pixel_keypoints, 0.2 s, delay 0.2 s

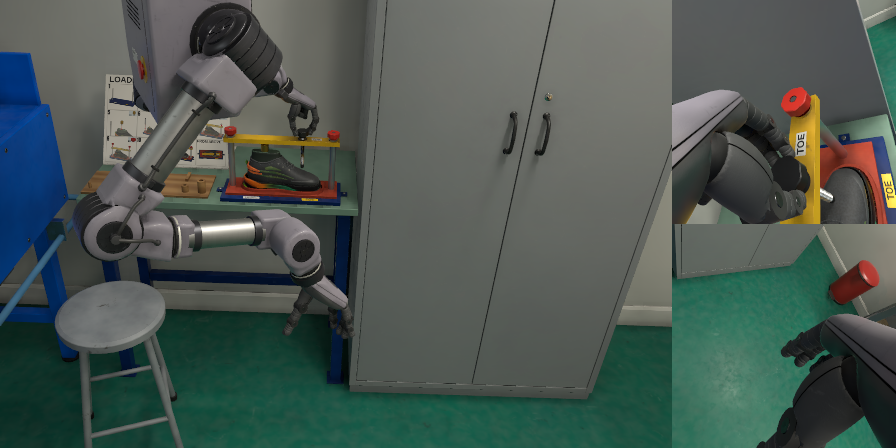R -46 210 1225, -26 91 31, 82 4 57, 96, tips 15 -12 123, 26 105 124, 5 106 125, -16 106 122, -40 102 103. L -99 -279 1823, -5 85 52, -88 20 -43, 29, tips 14 -24 124, 22 -68 125, 5 -69 125, -12 -43 56, -28 -40 50. Base. Camera 1691, 4 -86 -51

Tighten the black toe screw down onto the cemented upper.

R491575500452656499501651499t500500500i500500500 L466303501461359509471362492t502481495i499509498m500508497r500501501l500500500 B500500500
